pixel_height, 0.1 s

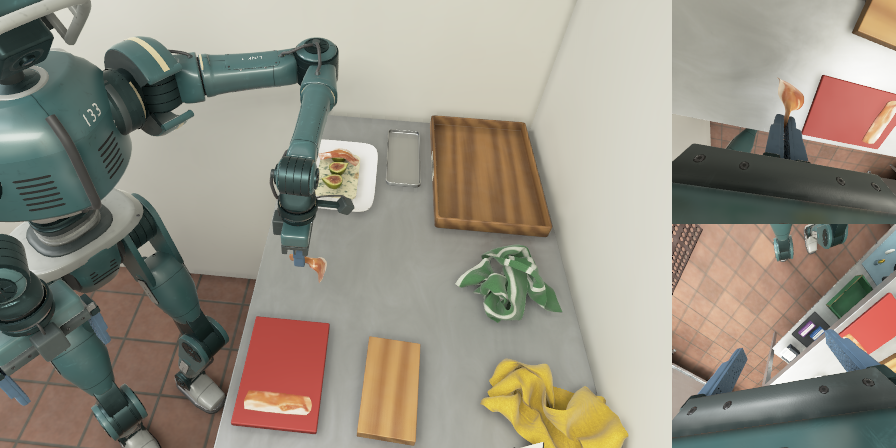R -357 659 350, 0 100 0, 65 0 76, 110. L -49 777 642, 0 100 -1, -9 -1 -100, 4. Base. Camera 902, 2 73 69, 100 -3 0

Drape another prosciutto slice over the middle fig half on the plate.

R062363243 L307238124501500500498
